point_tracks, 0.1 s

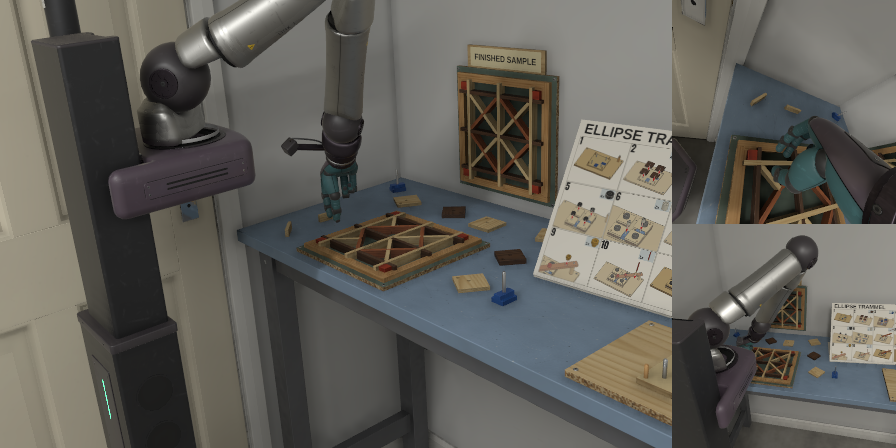R -2 -23 1632, 10 95 30, -17 -28 95, 20, tips 15 29 124, 23 65 126, 6 64 125, -10 41 66, -21 39 59. Base. Camera 1508, -8 -93 -35
0: (328.4, 155.9, 1.596)
1: (335.7, 214.8, 1.613)
2: (332.5, 209.6, 1.651)
3: (0.015, 0.029, 0.124)
4: (0.023, 0.065, 0.126)
5: (0.006, 0.064, 0.125)
6: (-0.010, 0.041, 0.066)
7: (-0.021, 0.039, 0.059)
base: (0.000, 0.000, 0.000)

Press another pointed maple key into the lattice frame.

0: (319.5, 154.4, 1.610)
1: (328.7, 212.3, 1.630)
2: (321.8, 207.6, 1.666)
3: (0.015, 0.030, 0.124)
5: (0.006, 0.064, 0.126)
6: (-0.010, 0.041, 0.065)
